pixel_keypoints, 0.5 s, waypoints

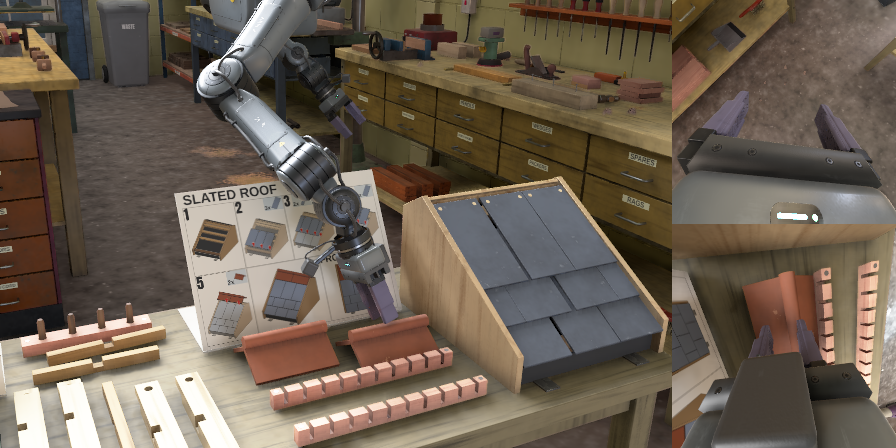R 82 156 1321, 38 90 20, 41 3 -91, 36. L 57 -311 2389, 65 75 15, -44 53 -73, 94. Base. Camera 671, 1 -94 -35

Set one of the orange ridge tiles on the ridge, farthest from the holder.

R521536496540623495553629499 L493310500 B500500500
